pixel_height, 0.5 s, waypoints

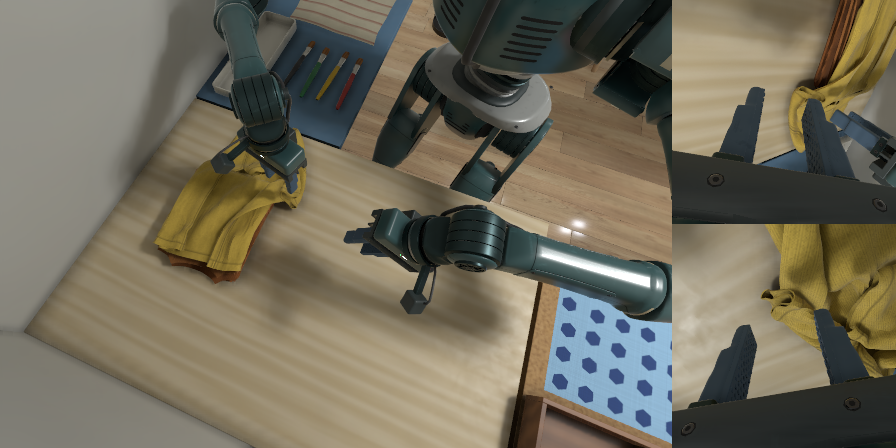R -98 572 328, 2 100 -1, -78 2 62, 46. L 48 537 185, -59 77 24, -72 -64 28, 31. Base. Camera 684, 1 93 38, 100 -1 0

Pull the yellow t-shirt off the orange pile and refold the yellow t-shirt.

R293184087508500509504 L359242147 B500500500
